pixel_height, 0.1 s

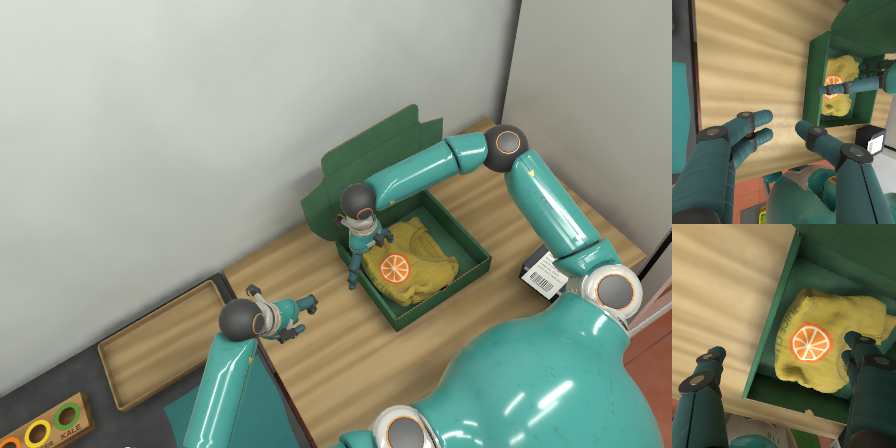R -77 1068 594, 0 100 -1, 57 0 82, 126, tips 0 -75 146, 12 74 146, -12 74 147. L -211 977 419, 25 89 38, 76 -42 49, 24, tips 0 21 145, 12 -20 146, -12 -20 147. Base. Camera 1189, -12 83 54, 99 15 0

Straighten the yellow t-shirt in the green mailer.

R375254126500482500500t500500500i500500500m500500500 L302316212500500500501t500500500i500500500m500500500 B500500500
